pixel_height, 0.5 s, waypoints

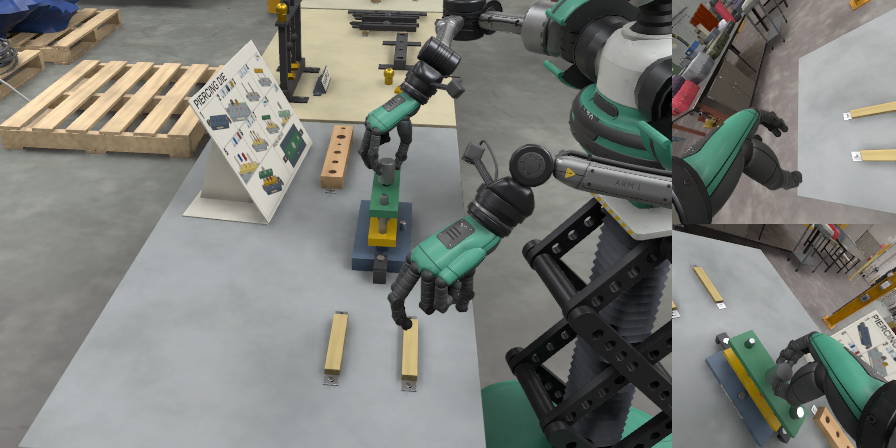R 101 613 1258, 1 100 -2, -94 0 -35, 24, tips 15 28 124, 24 67 125, 6 67 124, -10 42 57, -22 42 51. L 126 568 745, 0 100 0, 94 0 34, 67, tips 15 -6 124, 24 -88 126, 7 -87 126, -10 -41 66, -21 -39 60. Base. Camera 782, 0 51 86, 100 0 0

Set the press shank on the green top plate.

R386165168501565499485t503523492i498487496m500490496r500500500l501499500 L432308215t500501500i500500500m500499500r500500500l500500499 B500500500
